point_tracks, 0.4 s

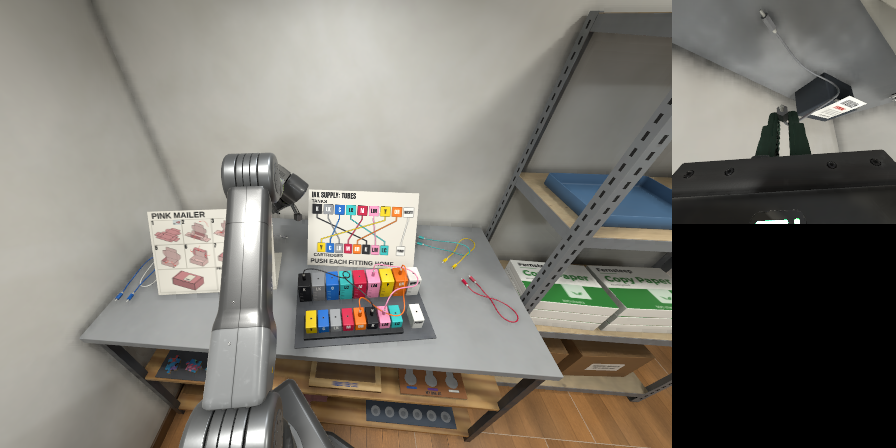R -250 -60 1085, -49 28 82, -69 45 -57, 10. Base. Head -38 39. Camera 792, 0 -78 -62
0: (284.3, 198.0, 0.986)
1: (277.6, 206.9, 1.094)
2: (271.8, 209.9, 1.077)
base: (0.000, 0.000, 0.000)
head: (-0.656, 0.672)

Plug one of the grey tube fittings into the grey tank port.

0: (290.8, 182.6, 0.910)
1: (282.0, 194.4, 1.015)
2: (277.8, 196.4, 1.003)
